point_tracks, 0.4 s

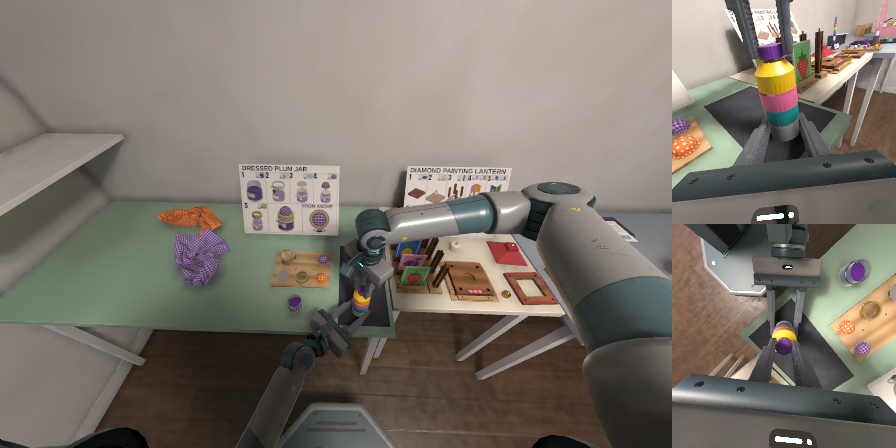R 80 194 664, 0 71 71, -62 -55 55, 29. L 79 280 749, 68 -25 69, 70 51 -50, 50. Base. Camera 747, 0 -71 -71
0: (365.8, 265.3, 0.579)
1: (367.7, 294.5, 0.651)
2: (356.4, 282.8, 0.678)
10: (334.2, 327.2, 0.667)
11: (366.8, 314.1, 0.732)
12: (351.0, 299.5, 0.767)
base: (0.000, 0.000, 0.000)

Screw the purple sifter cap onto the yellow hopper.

0: (365.9, 265.5, 0.580)
1: (359.7, 294.7, 0.652)
2: (364.0, 282.2, 0.680)
10: (334.2, 327.2, 0.667)
11: (365.7, 313.1, 0.734)
12: (352.0, 300.4, 0.765)
